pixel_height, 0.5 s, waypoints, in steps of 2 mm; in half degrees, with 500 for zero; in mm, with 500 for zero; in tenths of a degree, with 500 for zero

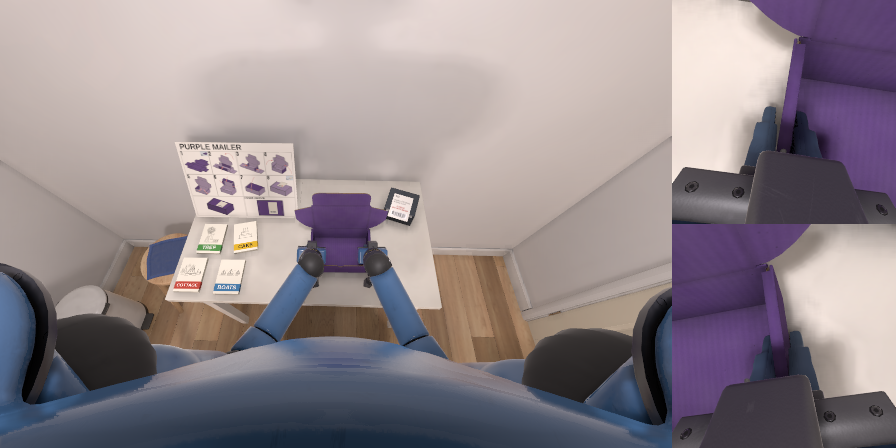R 122 870 403, 0 79 61, 100 0 -1, 13. L -91 872 404, -8 79 61, 99 11 0, 18. Base. Camera 1700, 0 86 51, 100 0 0

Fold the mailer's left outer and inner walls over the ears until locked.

R367247415500499500496 L311249405501500502515 B500500500
